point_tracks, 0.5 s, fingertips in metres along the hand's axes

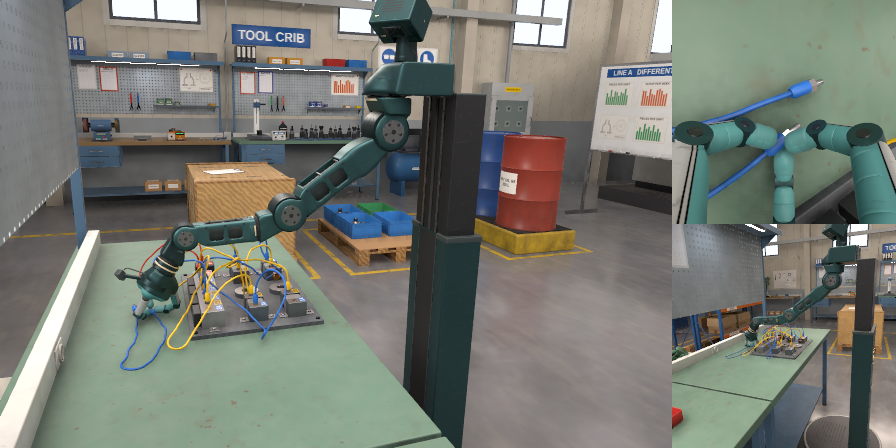R -488 228 1350, -38 71 60, 37 -47 80, 11, tips 0 -16 136, 9 5 134, -13 7 136. Base. Camera 1414, 2 -97 -24
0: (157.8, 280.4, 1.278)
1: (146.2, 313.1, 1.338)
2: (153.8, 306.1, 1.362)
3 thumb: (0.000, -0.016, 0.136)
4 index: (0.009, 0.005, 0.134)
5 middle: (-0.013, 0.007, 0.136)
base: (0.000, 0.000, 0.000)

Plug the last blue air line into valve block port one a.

0: (157.6, 278.1, 1.277)
1: (147.3, 309.8, 1.340)
2: (152.3, 305.2, 1.356)
3 thumb: (0.000, -0.005, 0.130)
4 index: (0.000, 0.000, 0.128)
5 middle: (-0.002, 0.001, 0.128)
base: (0.000, 0.000, -0.001)
